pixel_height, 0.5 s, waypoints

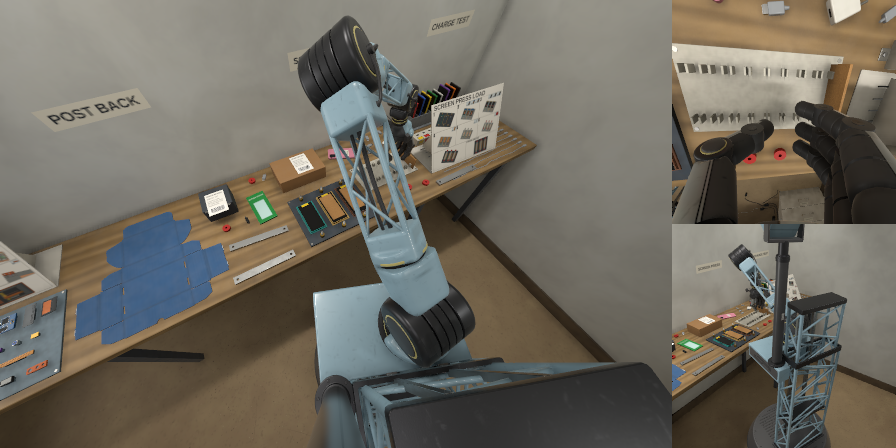R 265 697 798, 13 99 7, 87 -15 48, 28, tips 0 -26 176, 30 23 178, 0 25 178, -30 24 178. Base. Camera 805, 0 85 53, 100 0 0

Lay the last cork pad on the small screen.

R408145098504499494486t500507500i500492500m500493500r500493500 B500500500
